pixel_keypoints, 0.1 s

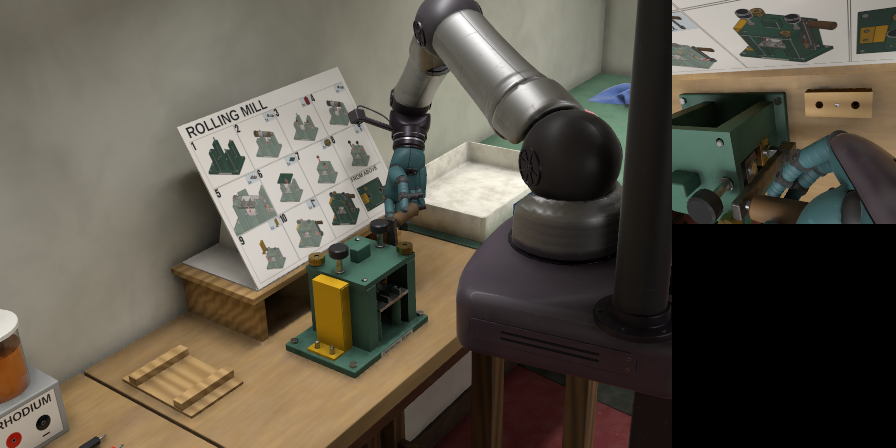R 117 -18 1515, 6 62 -78, -18 78 61, 16, tips 16 31 124, 24 62 125, 6 62 125, -10 43 56, -22 42 51. Camera 798, -6 -91 -42

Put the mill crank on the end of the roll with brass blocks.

R556426498565478501562493495t502521493i498487495m500489495r500500500l501499500
